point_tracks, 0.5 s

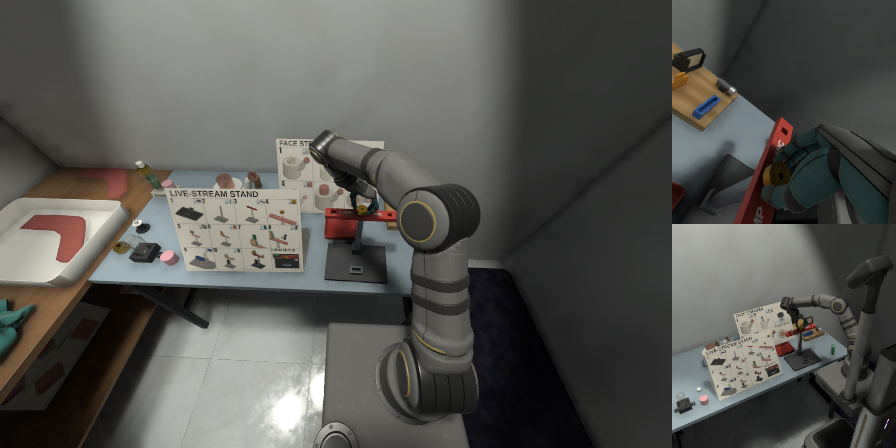R 77 -46 663, -2 62 79, 96 24 -16, 24, tips 13 21 105, 20 57 105, 6 59 105. Base. Head 2 52. Camera 1542, 0 -62 -78
0: (366.5, 175.8, 0.569)
1: (353.8, 205.8, 0.667)
2: (368.4, 209.2, 0.660)
3: (0.013, 0.021, 0.105)
4: (0.020, 0.057, 0.105)
5: (0.006, 0.059, 0.105)
base: (0.000, 0.000, 0.000)
head: (0.039, 0.900)

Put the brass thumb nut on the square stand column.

0: (366.1, 175.8, 0.570)
1: (352.6, 208.6, 0.661)
2: (369.2, 206.3, 0.668)
3: (0.013, 0.017, 0.105)
4: (0.020, 0.060, 0.105)
5: (0.006, 0.062, 0.106)
head: (0.037, 0.897)
